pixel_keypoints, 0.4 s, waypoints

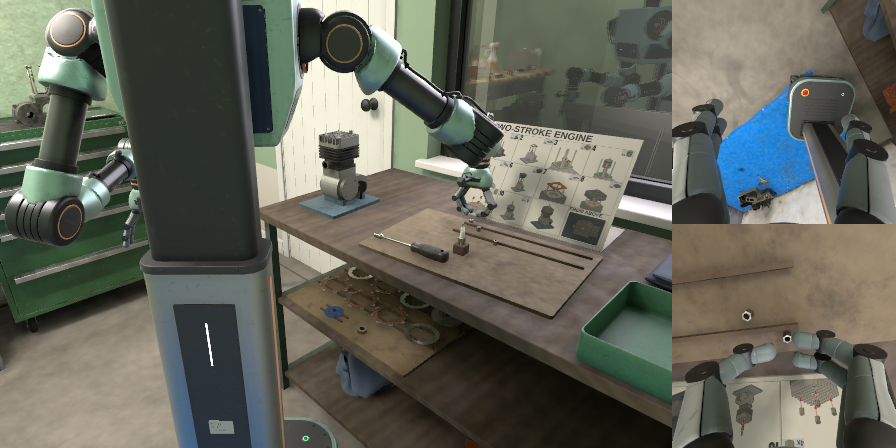R 397 -25 1304, 2 92 40, -67 -28 69, 15, tips 0 -17 129, 12 16 131, -12 15 130. L -473 42 1182, 3 92 39, 100 -2 -3, 126, tips 0 75 145, 12 -74 147, -12 -74 147. Base. Camera 540, -2 -92 -40

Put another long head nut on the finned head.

R638436508637497511630493505t500502499i500498499m500499499 L311458500347522500293523500
